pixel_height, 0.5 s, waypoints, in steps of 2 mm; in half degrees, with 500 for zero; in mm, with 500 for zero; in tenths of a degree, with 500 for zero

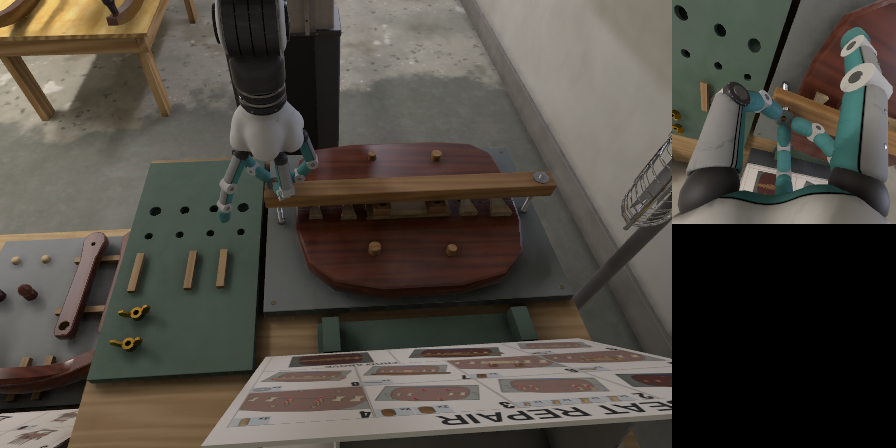R -93 479 451, -1 100 -2, 88 0 -47, 18, tips 0 -17 133, 91 -29 145, 10 14 133, -10 14 133, -90 -29 144. Base. Camera 1435, 0 79 61, 100 -1 0

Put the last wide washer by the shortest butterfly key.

R274185476500500500485t500505497i500500500m498496497r503497496l500500500 B500501500
